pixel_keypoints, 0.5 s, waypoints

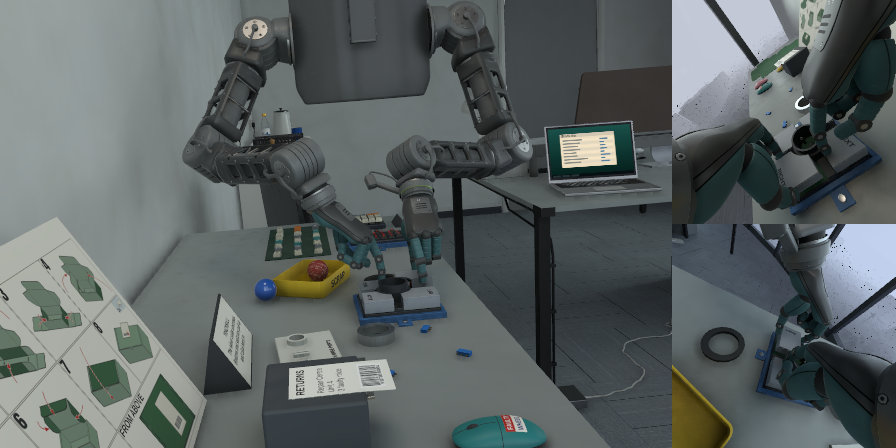R 20 93 1153, -10 96 25, 97 14 -18, 0, tips 33 78 94, 29 110 121, 5 40 64, -10 38 59. L 150 88 1155, 8 98 21, -6 -20 98, 27, tips 15 -18 124, 14 -76 125, 6 -45 63, -10 -43 56. Base. Camera 391, -8 -97 -21

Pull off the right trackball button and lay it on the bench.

R522494504504585505515589505t500500501i494506498m500500500r500500500 L594447496596541490599548503t501481496i503521496m500500500r500499500 B500500500
